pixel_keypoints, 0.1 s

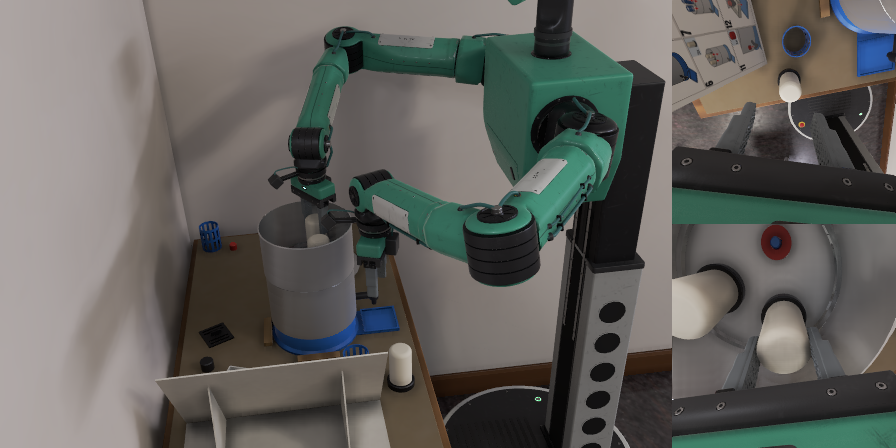R -47 0 1691, 7 86 51, -64 -36 68, 48. L 83 116 1450, 6 86 51, 29 -51 81, 58. Base. Camera 1150, -6 -86 -51

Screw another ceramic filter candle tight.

R475434501481510501478492502 L538509500 B500500500
